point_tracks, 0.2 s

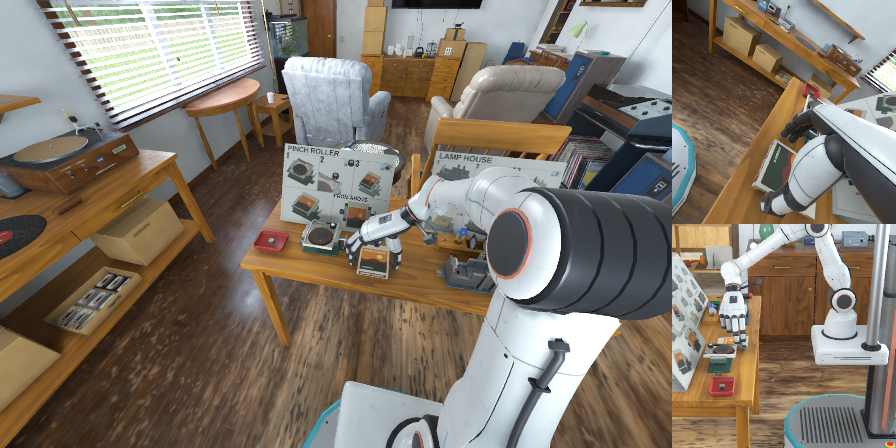R 122 124 765, 0 78 62, -98 -13 16, 113, tips 21 0 177, 33 133 178, 9 134 178, -14 57 94, -30 56 85. Camera 658, 0 -73 -69
0: (377.0, 233.2, 0.691)
1: (393.6, 264.5, 0.755)
2: (352.5, 258.0, 0.776)
3: (0.021, 0.000, 0.177)
4: (0.033, 0.133, 0.178)
5: (0.009, 0.134, 0.178)
6: (-0.014, 0.057, 0.094)
7: (-0.030, 0.056, 0.085)

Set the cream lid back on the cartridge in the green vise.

0: (376.2, 237.0, 0.701)
1: (392.7, 267.5, 0.766)
2: (352.0, 260.9, 0.787)
3: (0.021, -0.001, 0.177)
